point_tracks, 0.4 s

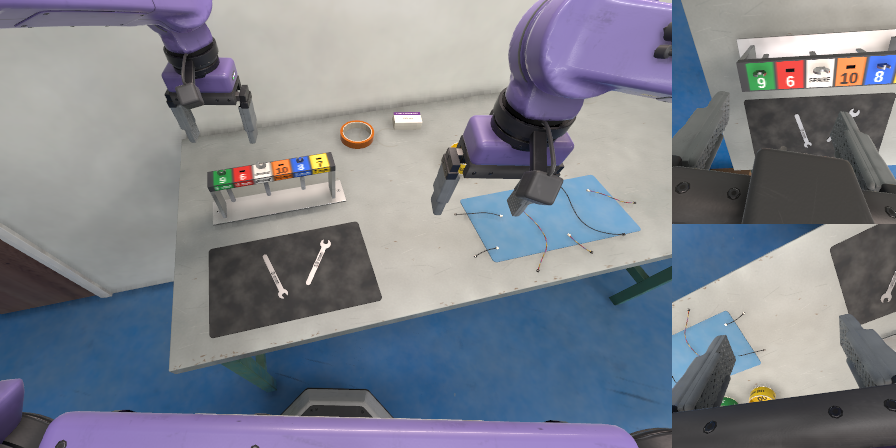R 189 -29 426, 0 55 83, -100 -2 1, 94. L -199 -160 559, 0 55 83, 100 2 -1, 94. Camera 600, 0 -55 -83
0: (520.0, 130.0, 0.326)
1: (519.3, 202.1, 0.425)
2: (433.6, 200.7, 0.426)
10: (197.0, 65.8, 0.459)
11: (254.1, 132.2, 0.558)
12: (189.3, 131.2, 0.560)

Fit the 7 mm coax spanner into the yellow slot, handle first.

0: (519.8, 129.9, 0.326)
1: (519.1, 202.0, 0.425)
2: (433.4, 200.6, 0.426)
10: (191.9, 78.3, 0.469)
11: (247.3, 138.5, 0.575)
12: (182.5, 139.0, 0.569)
